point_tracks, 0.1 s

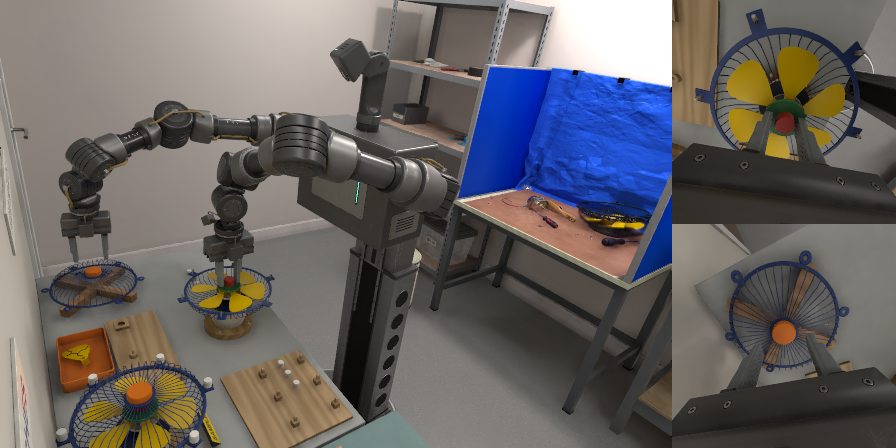R -656 85 1196, -11 90 42, 91 -8 42, 59. L -269 137 1118, -11 90 42, 80 -17 57, 33. Base. Camera 768, 11 -90 -42
0: (84.6, 213.9, 1.145)
1: (72.9, 256.3, 1.179)
2: (106.6, 253.0, 1.212)
10: (228.0, 235.4, 1.067)
11: (237.4, 275.3, 1.133)
12: (217.6, 280.4, 1.103)
base: (0.000, 0.000, 0.000)

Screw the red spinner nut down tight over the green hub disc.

0: (84.5, 213.9, 1.145)
1: (72.8, 256.3, 1.179)
2: (106.5, 253.0, 1.212)
10: (227.9, 235.3, 1.067)
11: (233.8, 273.1, 1.140)
12: (221.0, 282.7, 1.096)
